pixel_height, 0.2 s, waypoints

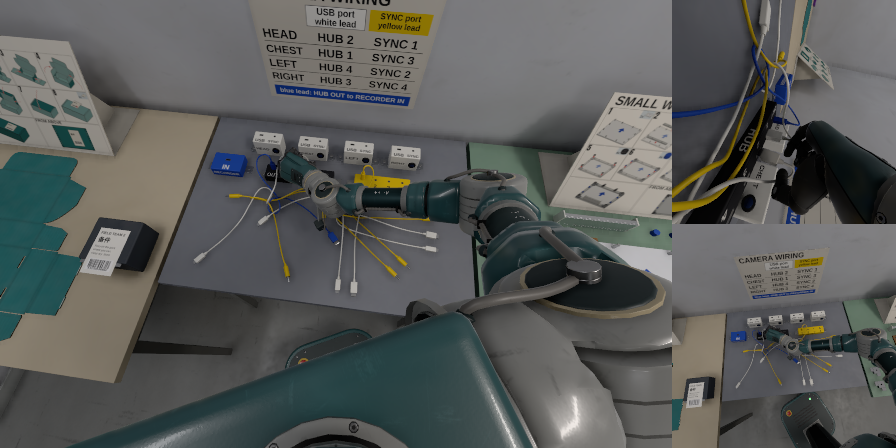R -102 675 503, 8 47 88, -99 -7 13, 9, tips 17 30 107, 18 64 108, 6 44 69, -10 40 60, -22 40 54. Base. Head -18 65. Camera 741, 0 91 41, 100 0 0

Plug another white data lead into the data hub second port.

R299159066500500500496t500503500i500496501m500499506r500500506l501499505 B500500500
